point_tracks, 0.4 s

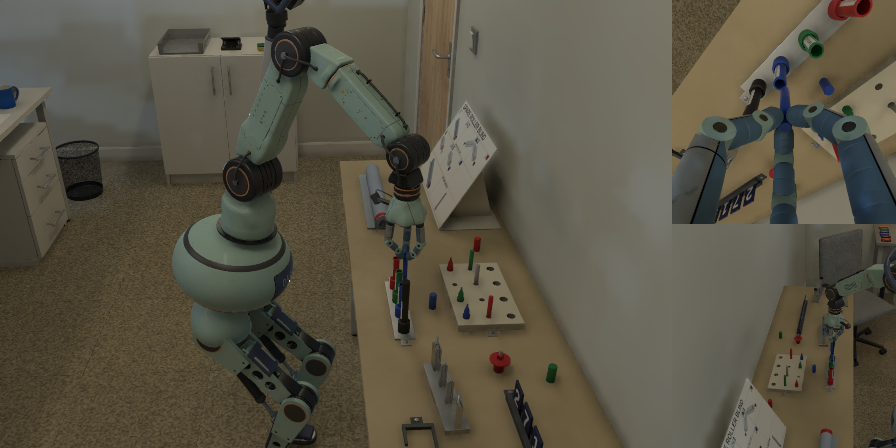R 162 67 1562, 2 87 49, 95 -17 26, 6, tips 0 -9 146, 10 5 146, -10 6 146. Base. Camera 1793, -1 -87 -49
0: (405.5, 206.3, 1.504)
1: (399.0, 252.6, 1.559)
2: (409.2, 250.6, 1.565)
3: (0.000, -0.009, 0.146)
4: (0.010, 0.005, 0.146)
5: (-0.010, 0.006, 0.146)
base: (0.000, 0.000, 0.000)

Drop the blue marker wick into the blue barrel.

0: (404.1, 206.1, 1.502)
1: (398.4, 252.2, 1.558)
2: (406.3, 250.7, 1.563)
3: (0.000, -0.001, 0.142)
4: (0.000, -0.001, 0.140)
5: (0.001, 0.000, 0.140)
